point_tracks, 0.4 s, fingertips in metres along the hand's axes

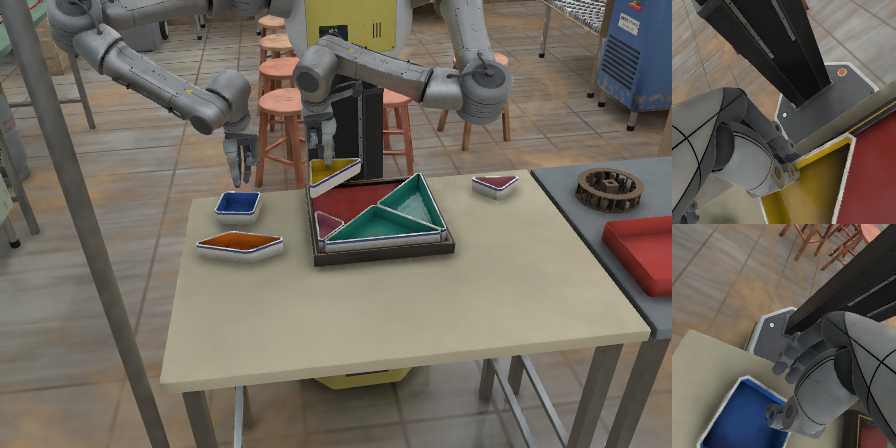R -224 -105 1372, 1 96 28, 10 -28 95, 32, tips 15 26 134, 26 74 135, 6 74 135, -11 44 71. L -20 -148 1371, 8 95 29, 8 28 -96, 0, tips 17 -41 134, 26 -56 136, 6 -57 134, -11 -47 60. Base. Camera 746, -4 -83 -56
0: (235.6, 125.9, 1.338)
1: (235.5, 180.3, 1.348)
2: (241.3, 175.6, 1.397)
3 thumb: (0.015, 0.026, 0.134)
4 index: (0.026, 0.074, 0.135)
5 middle: (0.006, 0.074, 0.135)
6 ring: (-0.011, 0.044, 0.071)
10: (321.9, 106.9, 1.336)
11: (326.7, 160.0, 1.361)
12: (326.1, 158.5, 1.380)
13 thumb: (0.017, -0.041, 0.134)
14 index: (0.026, -0.056, 0.136)
15 middle: (0.006, -0.057, 0.134)
16 ring: (-0.011, -0.047, 0.060)
base: (0.000, 0.000, 0.000)

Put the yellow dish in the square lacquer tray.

0: (235.7, 125.9, 1.338)
1: (235.6, 180.3, 1.347)
2: (241.4, 175.6, 1.397)
3 thumb: (0.014, 0.026, 0.134)
6 ring: (-0.011, 0.043, 0.071)
10: (321.3, 107.3, 1.338)
11: (325.7, 160.4, 1.362)
12: (325.0, 158.8, 1.382)
13 thumb: (0.018, -0.065, 0.124)
14 index: (0.023, -0.044, 0.131)
15 middle: (0.006, -0.049, 0.130)
16 ring: (-0.011, -0.046, 0.060)
